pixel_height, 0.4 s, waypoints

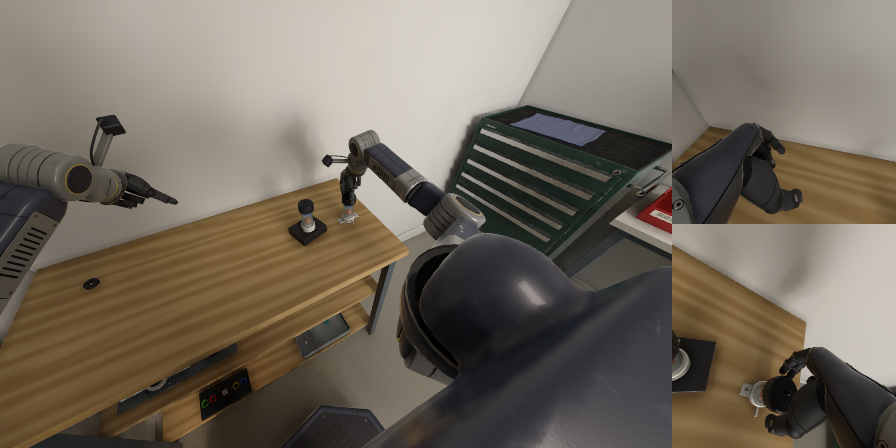R 46 498 655, 5 98 -19, -25 20 95, 60, tips 15 9 125, 24 84 125, 6 84 126, -10 40 66, -22 39 60. L -420 328 435, 31 82 48, 86 -3 -51, 37, tips 15 -11 125, 15 -82 125, 7 -43 74, -10 -40 66, -21 -39 59. Base. Head -41 44. Camera 604, 0 70 72, 100 0 0

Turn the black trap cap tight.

R347196106500405500501t500499500i500501500m500500500r500500499l501500499 L161195276500500500501t500500500i500500500m500500500r500499499l500500500 B500500500
